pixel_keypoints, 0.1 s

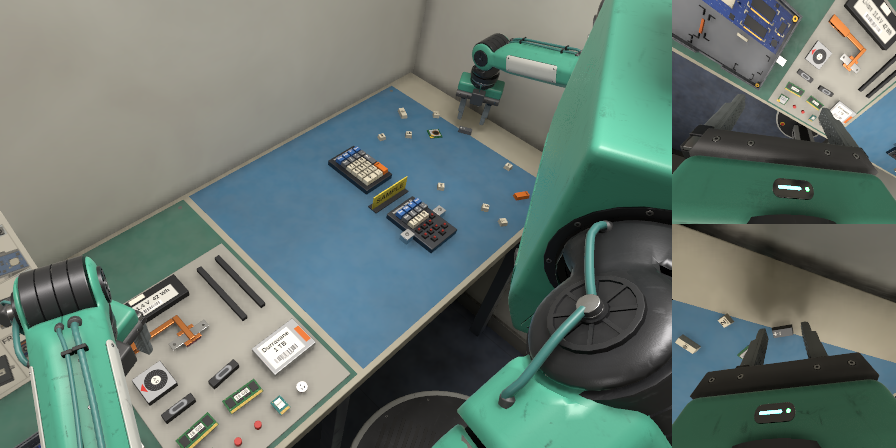R 369 -292 1461, -3 59 81, 94 29 -18, 50. L -289 210 703, -5 65 76, 39 -69 62, 110. Base. Camera 943, 6 -65 -76

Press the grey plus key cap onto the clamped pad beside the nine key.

R643287501 L254670500310676500247805500 B500500500
